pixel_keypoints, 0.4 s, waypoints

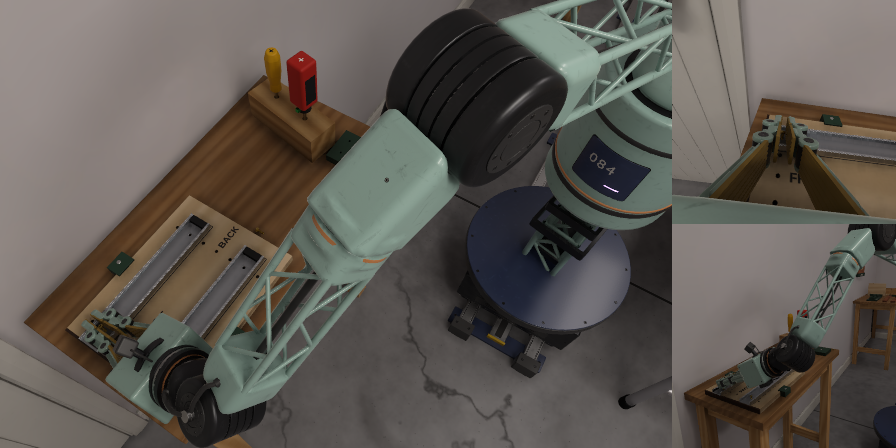R -396 170 888, -74 -17 65, 53 -73 42, 8. Base. Camera 907, 0 -50 -87

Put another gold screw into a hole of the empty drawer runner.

R302687501262661502271644500 B500500500
